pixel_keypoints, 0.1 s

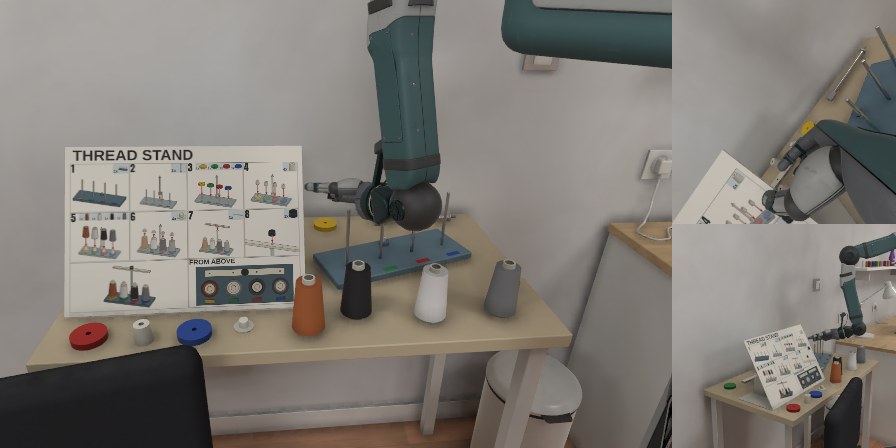R -34 -66 877, -93 -12 34, 34 2 94, 17, tips 15 24 124, 16 68 125, 6 44 75. Base. Camera 1309, 3 -90 -44

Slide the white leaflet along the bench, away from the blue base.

R543463518479450522485453515t500500500i500500500m500500500 B500500500
